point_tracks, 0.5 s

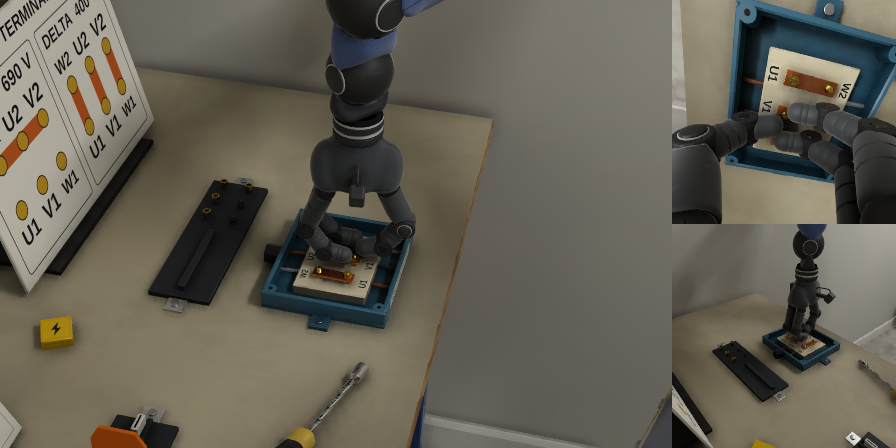R 24 35 1420, -1 79 61, -100 -6 6, 0, tips 0 -13 160, 15 12 162, -15 1 157. Base. Camera 1718, 2 -80 -60
0: (355.9, 173.4, 1.347)
1: (361.6, 251.4, 1.420)
2: (345.8, 250.5, 1.421)
3: (0.000, -0.013, 0.160)
4: (0.015, 0.012, 0.162)
5: (-0.015, 0.001, 0.157)
base: (0.000, 0.000, 0.000)

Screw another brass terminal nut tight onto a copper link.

0: (319.6, 141.3, 1.372)
1: (329.7, 215.0, 1.453)
2: (308.6, 224.1, 1.437)
3: (0.000, -0.020, 0.159)
4: (0.015, 0.018, 0.161)
5: (-0.015, 0.016, 0.159)
